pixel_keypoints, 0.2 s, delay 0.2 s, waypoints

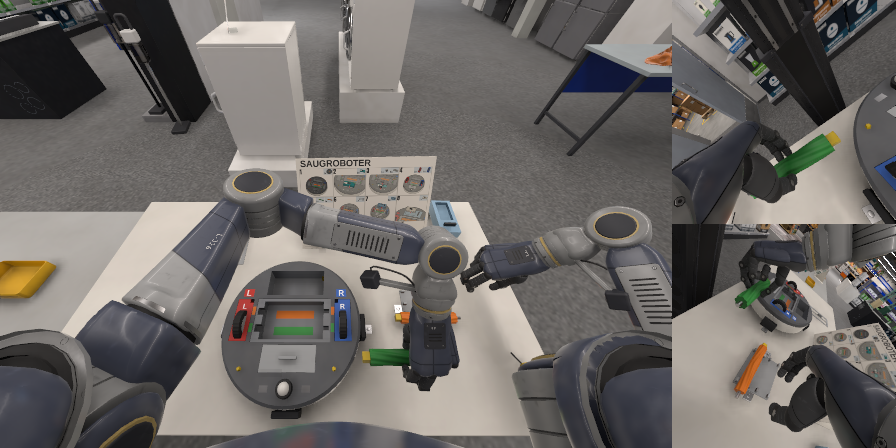R 339 143 520, 1 61 79, -100 -5 4, 38, tips 15 20 124, 24 73 125, 7 74 125, -10 40 66, -21 39 60. L 142 257 435, 1 61 79, 0 -79 61, 24, tips 15 -28 124, 24 -67 125, 6 -67 125, -10 -42 56, -22 -42 51. Base. Head 0 52. Camera 667, 0 -61 -79

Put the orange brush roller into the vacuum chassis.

R677583441654612461633621441t500500500i500500500m500500500r500500500l500500500 L528649551521660529523685551t502484496i499509498m500507497r500500500l501501500 B500500500
